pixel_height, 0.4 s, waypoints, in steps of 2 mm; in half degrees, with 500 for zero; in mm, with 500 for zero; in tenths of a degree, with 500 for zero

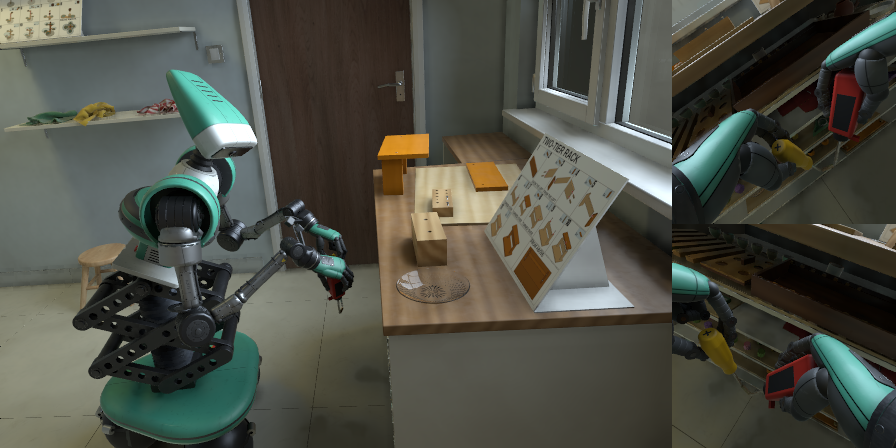R -65 718 1374, 2 92 39, 100 -5 6, 32, tips -2 21 122, 25 64 124, 7 72 125, -11 77 122, -27 68 109. L -71 704 1486, 12 97 -22, -96 17 24, 16, tips 15 -30 124, 24 -64 126, 4 -58 124, -10 -43 56, -22 -42 50. Base. Camera 1291, -3 36 93, 100 9 0

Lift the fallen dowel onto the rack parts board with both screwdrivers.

R335271304500500500479t520548480i495475489m498484494r500494499l500500500 L333252310499500500485t507457477i495534481m501514493r500500500l501500501
